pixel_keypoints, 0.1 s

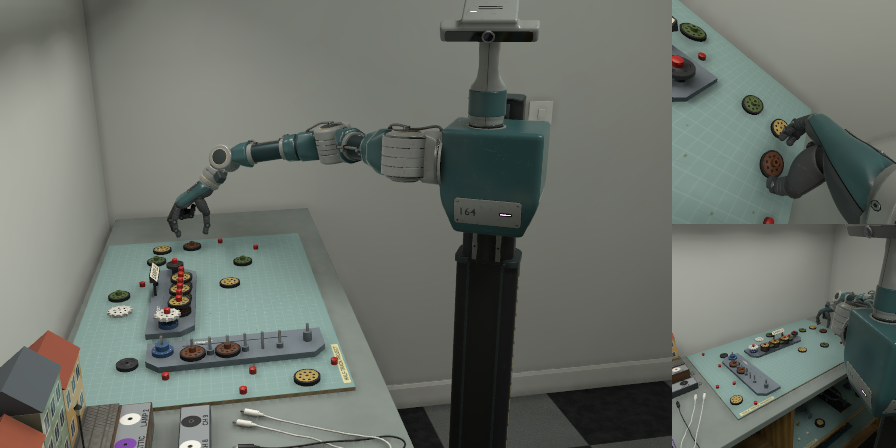R -398 18 1952, 1 95 32, -98 7 -17, 57, tips 15 10 125, 24 83 126, 6 83 125, -10 40 66, -21 39 59. Base. Camera 702, -1 -95 -32

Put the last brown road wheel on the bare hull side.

R352447503370508503342511504t500500500i500500500m500499500r500500500l500500500 B500500500
